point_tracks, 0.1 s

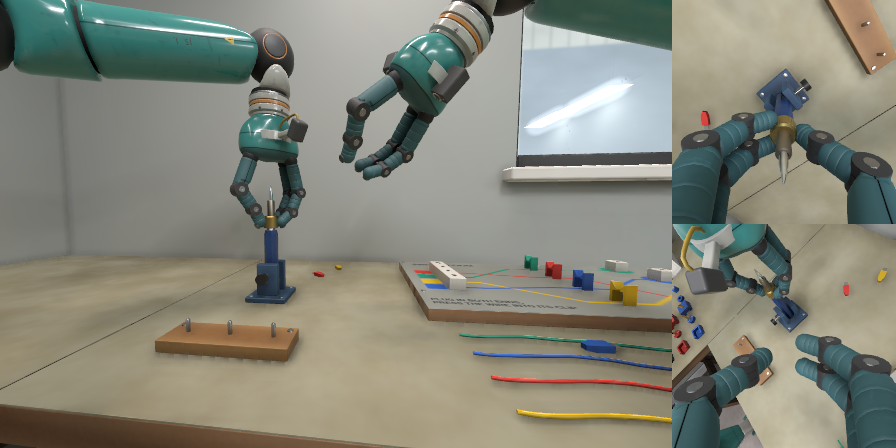R 31 -83 321, -62 72 31, 66 28 69, 19, tips 0 -19 146, 12 18 147, -12 17 146. L -101 -10 385, -1 100 6, -75 3 -66, 11, tips 0 16 145, 12 -13 146, -12 -10 146. Base. Camera 121, 0 -100 -6
0: (428.2, 72.3, 0.284)
1: (349.6, 150.3, 0.308)
2: (368.0, 164.3, 0.335)
3: (0.000, -0.019, 0.146)
4: (0.012, 0.018, 0.147)
5: (-0.012, 0.017, 0.146)
10: (268.9, 136.7, 0.378)
11: (259.6, 216.7, 0.375)
12: (278.3, 216.4, 0.396)
13: (0.000, 0.016, 0.145)
14: (0.012, -0.013, 0.146)
15: (-0.012, -0.010, 0.146)
base: (0.000, 0.000, 0.000)

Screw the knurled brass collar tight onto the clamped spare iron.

0: (428.2, 72.2, 0.284)
1: (349.6, 150.2, 0.307)
2: (368.1, 164.3, 0.335)
10: (269.2, 136.5, 0.378)
11: (263.5, 216.7, 0.378)
12: (275.5, 216.5, 0.391)
13: (0.000, 0.007, 0.141)
14: (0.012, -0.006, 0.144)
15: (-0.012, -0.004, 0.143)
base: (0.000, 0.000, 0.001)
